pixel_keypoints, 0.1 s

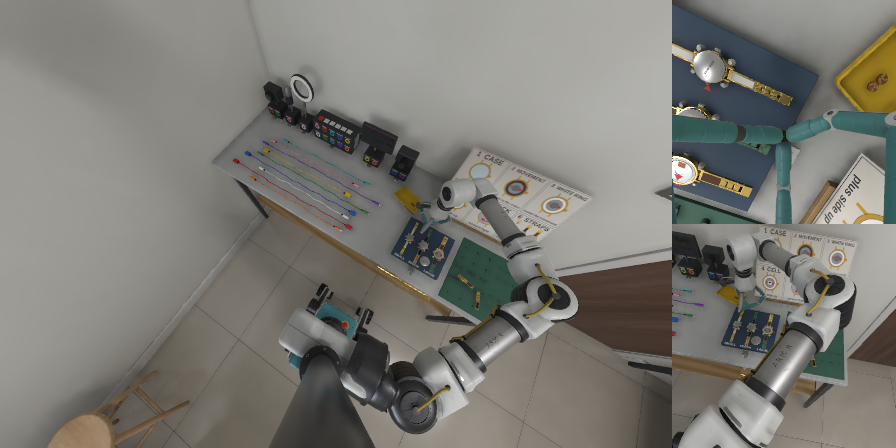R 390 3 991, 0 37 93, 61 -74 29, 5, tips 0 -8 166, 8 5 167, -8 4 167. Base. Camera 951, -1 -36 -93

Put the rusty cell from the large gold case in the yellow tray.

R589460529578480528580477524t500507496i490494494m510494494
